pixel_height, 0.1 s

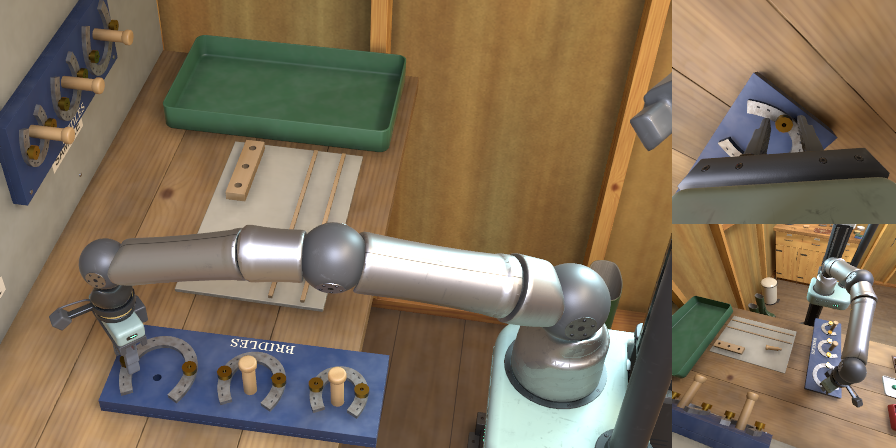R -355 1318 1064, 0 100 0, -56 0 83, 38. Base. Camera 1373, 0 69 72, 100 0 0

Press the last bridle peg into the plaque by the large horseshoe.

R127346073498498501500 B500500500
